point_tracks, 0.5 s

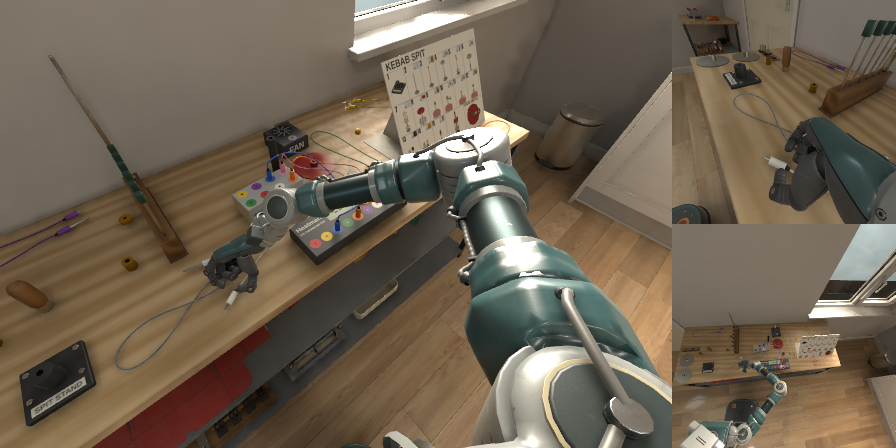R -216 139 638, -10 94 32, -98 -15 14, 15, tips 18 26 106, 17 68 108, 6 43 74, -10 40 66, -21 39 59. Base. Camera 597, 0 -65 -76
0: (231.0, 236.4, 0.600)
1: (239.1, 291.6, 0.635)
2: (223.5, 288.5, 0.640)
3: (0.018, 0.026, 0.106)
4: (0.017, 0.068, 0.108)
5: (0.006, 0.043, 0.074)
6: (-0.010, 0.040, 0.066)
7: (-0.021, 0.039, 0.059)
base: (0.000, 0.000, 0.000)

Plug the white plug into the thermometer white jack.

0: (226.2, 242.1, 0.604)
1: (235.6, 296.5, 0.640)
2: (219.8, 293.9, 0.644)
3: (0.017, 0.026, 0.106)
5: (0.006, 0.044, 0.074)
6: (-0.010, 0.040, 0.065)
